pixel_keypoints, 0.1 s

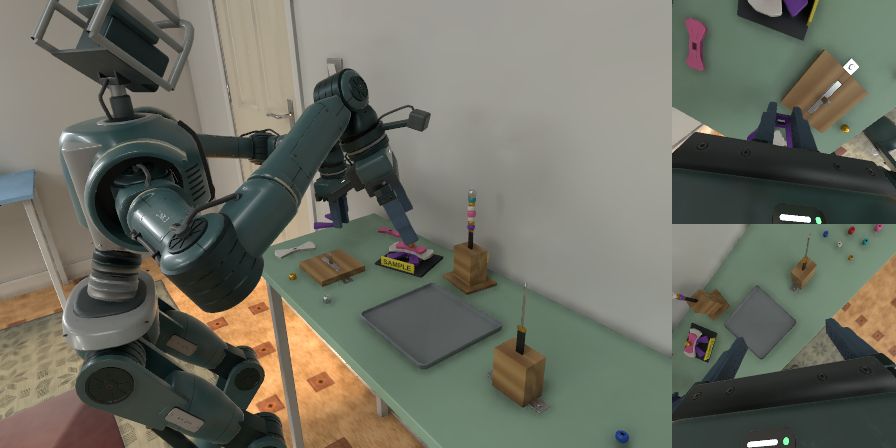R 108 -8 718, 48 82 32, -8 40 -91, 110. L 13 -8 1176, 16 90 40, -55 41 -72, 21. Base. Camera 1337, -8 -91 -39

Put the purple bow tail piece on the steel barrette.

R533390500 L495429488501500494503494484 B500500500
